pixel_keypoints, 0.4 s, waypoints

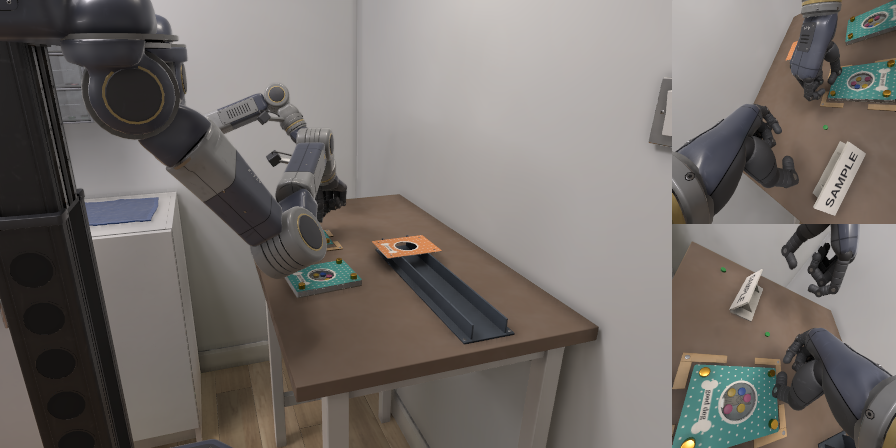R -32 -8 1120, 1 94 35, 20 -34 92, 6, tips 18 32 107, 18 62 107, 6 44 74, -10 40 66, -21 39 60. L -62 -120 1241, 2 94 34, -87 -15 46, 25, tips 17 -19 106, 16 -74 108, 6 -43 74, -10 -40 66, -22 -39 59. Base. Camera 416, -1 -94 -34

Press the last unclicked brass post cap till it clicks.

R485414494484489491487483498t500499500i500500500r500500500l500500500 L475366500468431501484434498t499501500i500500499m500500500r500500500l501500500 B500500500
